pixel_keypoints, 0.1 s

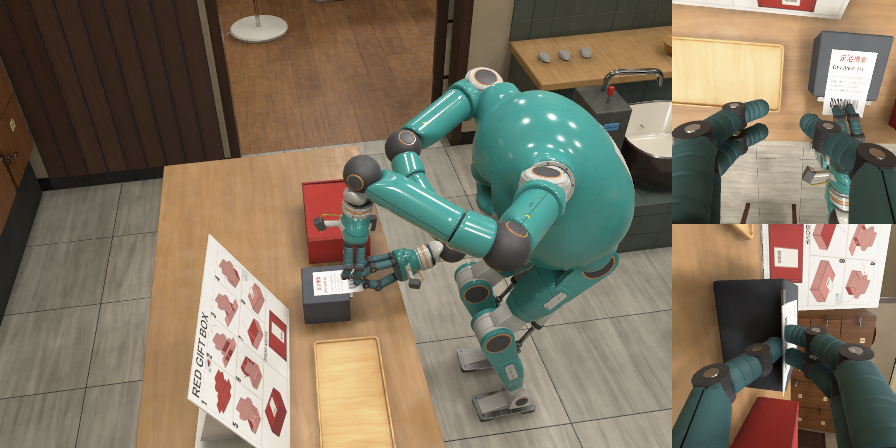R 55 133 1590, -94 33 -3, -22 -70 -68, 0, tips 0 -8 145, 12 7 146, -12 6 147. L 27 89 1407, -9 78 62, -10 -62 78, 26, tips 0 22 146, 12 -21 147, -12 -21 147. Base. Camera 1218, -4 -76 -65

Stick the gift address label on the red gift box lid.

R569554497523584499520573496t500531478i500476485m500474483 L518495500511549502513574498t500500500i500500500m500500500 B500500500
